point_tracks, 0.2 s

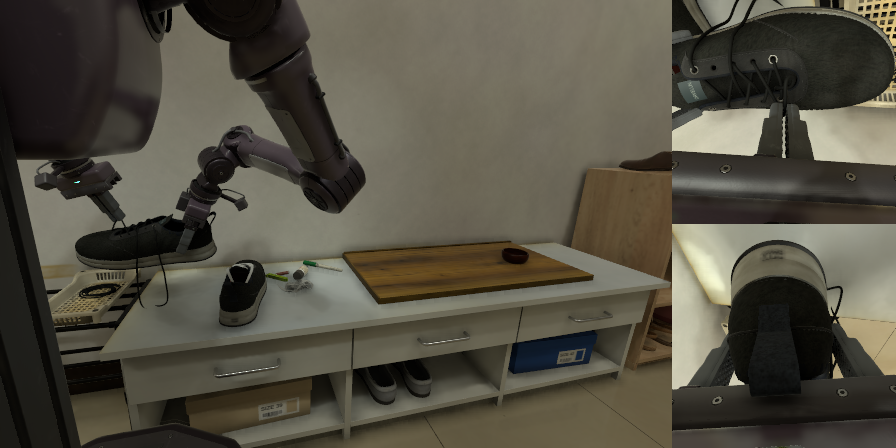R -371 35 786, -49 80 34, 23 49 -84, 81. L -512 -20 745, 23 76 60, -97 19 13, 3. Base. Camera 808, 2 -97 -25
0: (201.4, 196.8, 0.746)
1: (187.6, 227.0, 0.829)
2: (180.8, 248.8, 0.744)
10: (78.8, 169.9, 0.672)
11: (111.3, 215.2, 0.746)
12: (119.9, 213.3, 0.743)
base: (0.000, 0.000, 0.000)

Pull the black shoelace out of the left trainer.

0: (202.1, 196.7, 0.746)
1: (187.6, 227.9, 0.824)
2: (181.8, 247.6, 0.747)
10: (78.3, 163.1, 0.680)
11: (110.1, 208.6, 0.755)
12: (119.4, 206.5, 0.752)
